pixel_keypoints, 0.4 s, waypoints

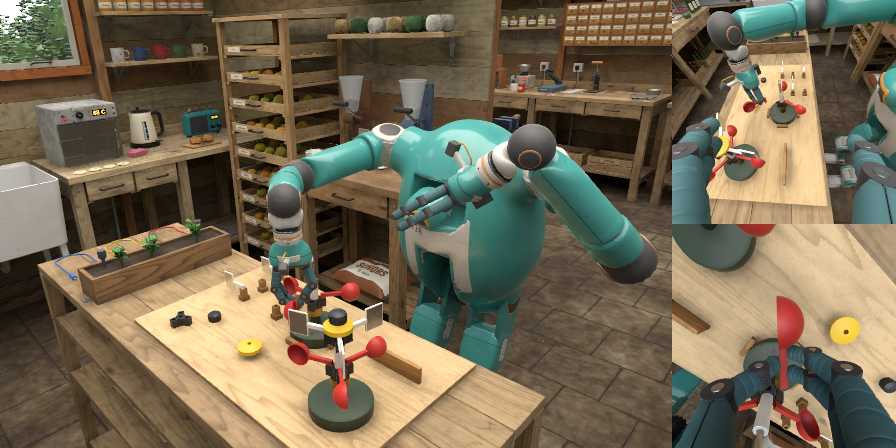R -90 167 1122, 6 91 40, -100 4 7, 3, tips 0 -11 145, 12 9 146, -12 9 146. L 168 -21 956, -58 42 69, 70 -18 70, 126, tips 0 75 145, 12 -74 147, -12 -74 147. Base. Camera 715, -3 -93 -36

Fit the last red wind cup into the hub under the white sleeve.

R460543506469615505463613507t500514493i500489495m500489495 L637437500609473500564491500 B500500500
